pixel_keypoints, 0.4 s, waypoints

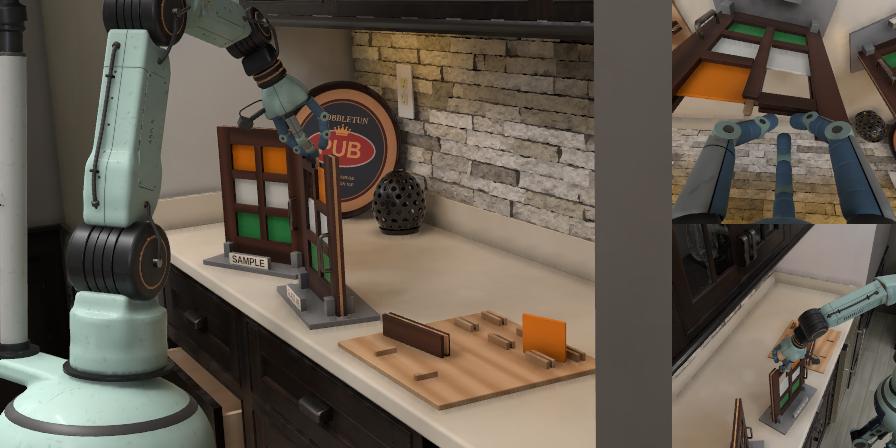R -42 -143 2111, 49 81 34, 3 -40 92, 17, tips 0 -17 146, 14 8 146, -14 8 146. Base. Camera 615, -5 -97 -22

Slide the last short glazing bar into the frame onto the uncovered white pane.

R439309502474393500478379501t500500500i500500500m500500500 B500500500
